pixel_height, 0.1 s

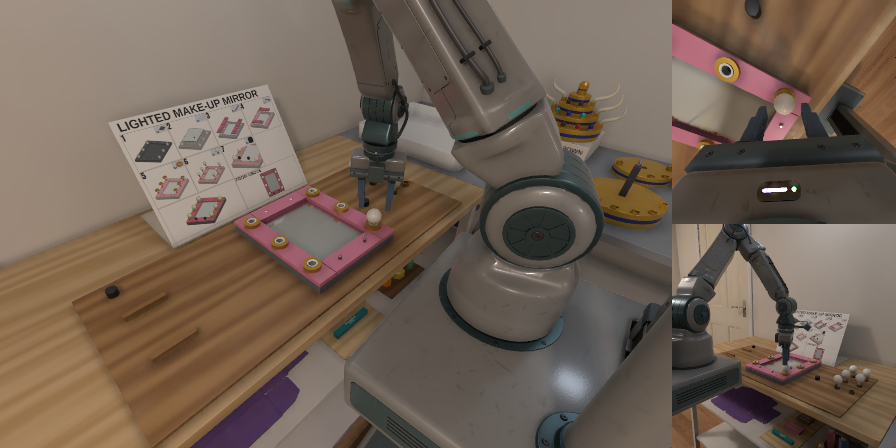R 87 431 671, -1 100 0, 98 1 -19, 48. Base. Camera 534, 0 59 81, 100 0 0

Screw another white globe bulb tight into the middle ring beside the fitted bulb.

R375198111500488500500 B500500500
